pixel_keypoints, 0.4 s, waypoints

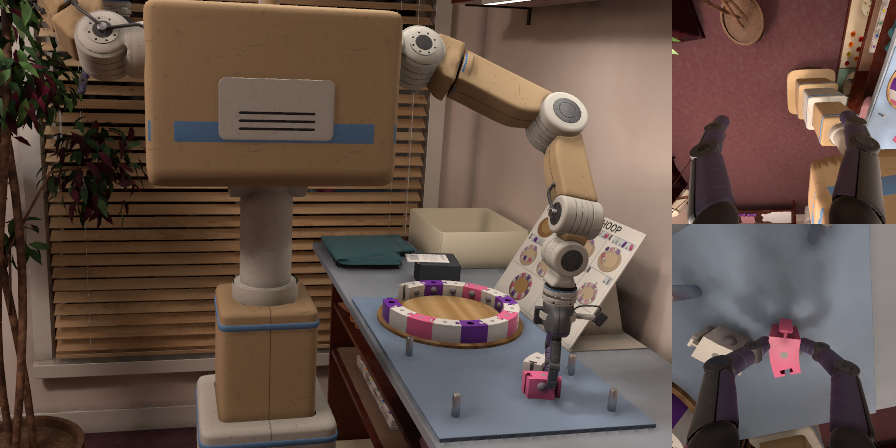R 399 284 1362, -4 97 24, -21 22 -95, 29, tips 0 -22 145, 0 23 146. L -458 -286 1538, -4 97 23, 98 -1 21, 126, tips 0 75 146, 0 -74 147. Base. Camera 1390, 4 -97 -23

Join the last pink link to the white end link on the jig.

R720603493712689488714699499t500532484i500453472 L282209500319298500247296500 B500500500
